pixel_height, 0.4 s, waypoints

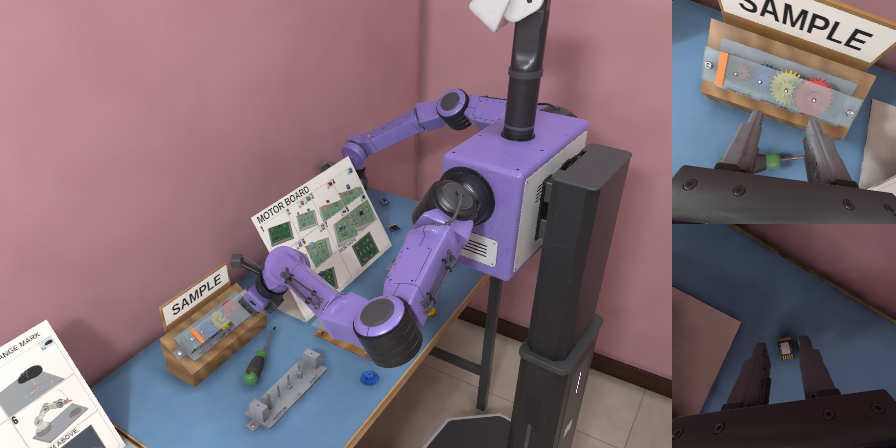R 3 943 1678, -14 99 -1, -6 0 100, 32. L -248 852 1060, -58 77 28, 44 0 90, 45. Base. Camera 987, -2 51 86, 100 4 0

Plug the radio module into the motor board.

R349214022500498500494 L242311136500501500500 B500500500
